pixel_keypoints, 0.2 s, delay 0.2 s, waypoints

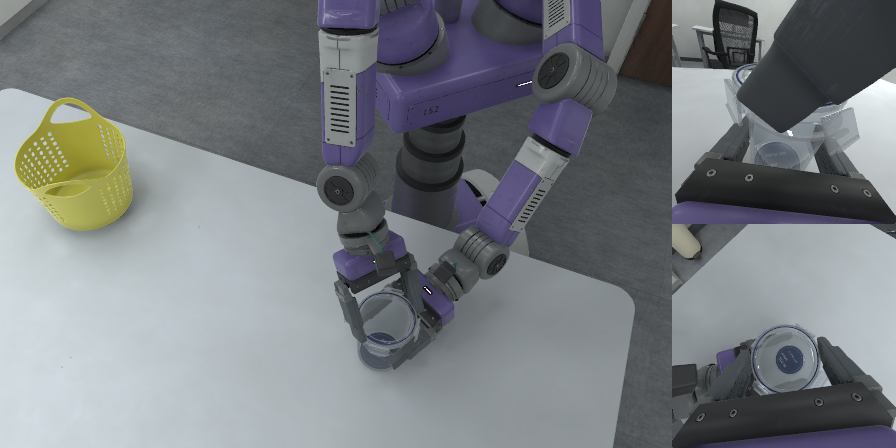R 76 137 930, 26 88 39, -87 39 -30, 89. L 66 182 994, -77 61 -18, -61 -63 48, 80. Camera 954, 0 -60 -80

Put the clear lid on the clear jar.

R523517511570600510514642514 L597599501523642499558702504
